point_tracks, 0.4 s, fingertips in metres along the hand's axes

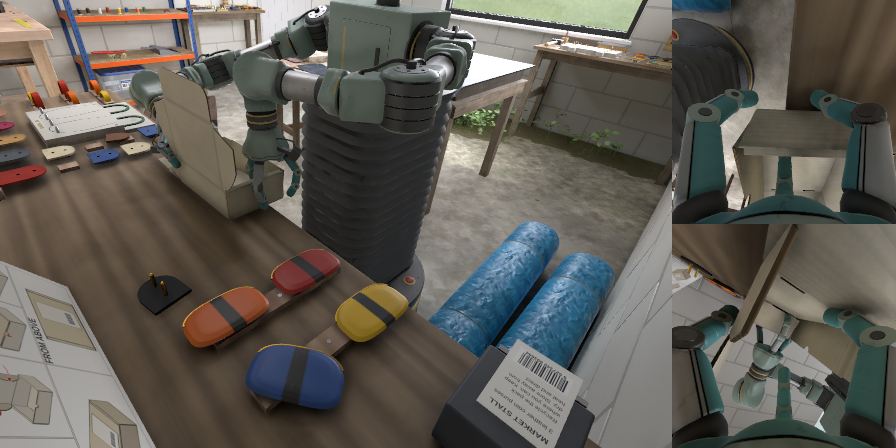R -323 -165 842, 64 74 -21, 66 -41 63, 104, tips 0 -62 147, 49 28 146, -53 31 147. L -142 -67 773, 0 84 55, -20 54 -82, 67, tips 0 42 147, 36 -20 147, -37 -19 146. Base. Camera 1242, 6 -80 -59
0: (172.3, 120.0, 0.867)
1: (175.3, 161.6, 0.804)
2: (222.2, 147.0, 0.881)
3 thumb: (0.000, -0.062, 0.147)
4 index: (0.049, 0.028, 0.146)
5 middle: (-0.053, 0.031, 0.147)
10: (263.8, 139.5, 0.707)
11: (262.7, 202.1, 0.737)
12: (276.8, 183.5, 0.809)
13 thumb: (0.000, 0.042, 0.147)
14 index: (0.036, -0.020, 0.147)
15 middle: (-0.037, -0.019, 0.146)
base: (0.000, 0.000, 0.000)

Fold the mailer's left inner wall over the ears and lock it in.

0: (173.9, 126.8, 0.880)
1: (170.5, 169.6, 0.806)
2: (227.0, 152.9, 0.902)
3 thumb: (0.000, -0.059, 0.147)
4 index: (0.100, 0.034, 0.128)
10: (262.3, 142.1, 0.709)
11: (260.8, 204.5, 0.738)
12: (277.4, 186.3, 0.809)
14 index: (0.037, -0.020, 0.147)
15 middle: (-0.036, -0.021, 0.147)
